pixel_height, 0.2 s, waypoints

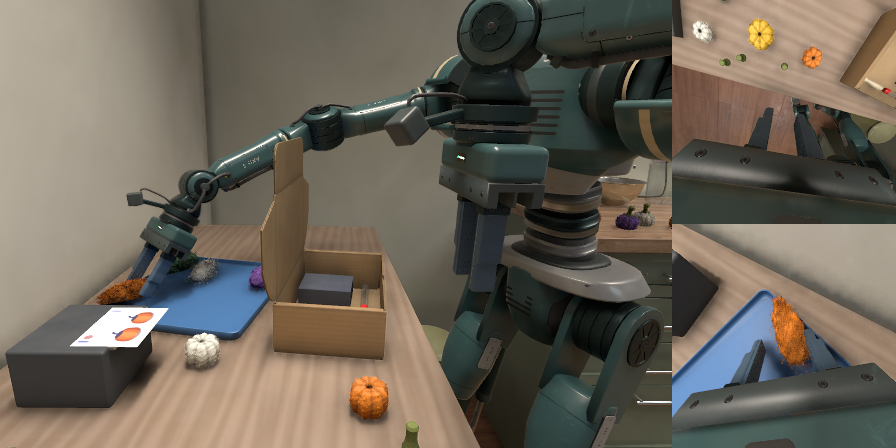R -347 304 676, -42 81 -41, -71 -2 70, 55. L 135 139 362, -1 100 1, -9 -1 100, 30. Base. Camera 337, 1 26 97, 100 -2 0

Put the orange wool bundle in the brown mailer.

R141288026500500500500 L472269198 B500500500
